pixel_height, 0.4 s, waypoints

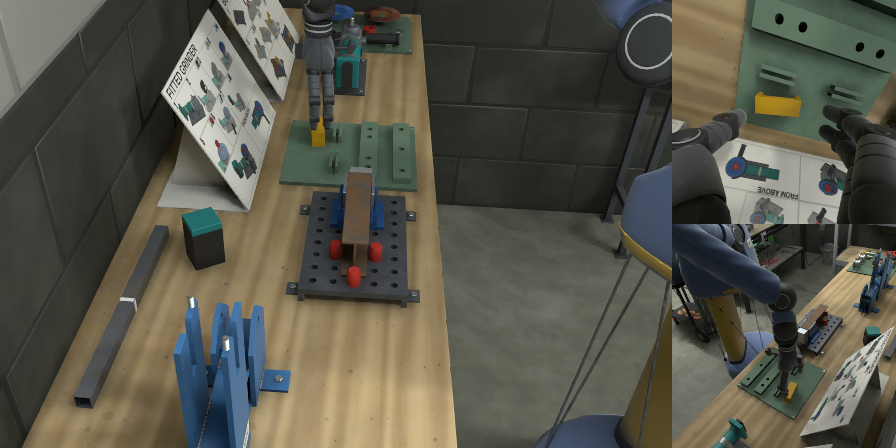R -22 780 1459, 0 100 0, 15 0 -99, 100, tips 0 -62 177, 15 60 178, -15 61 178. Camera 868, 2 61 79, 100 -3 0

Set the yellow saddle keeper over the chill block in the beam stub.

R315110074501505500501t500500500i500500500m500500500
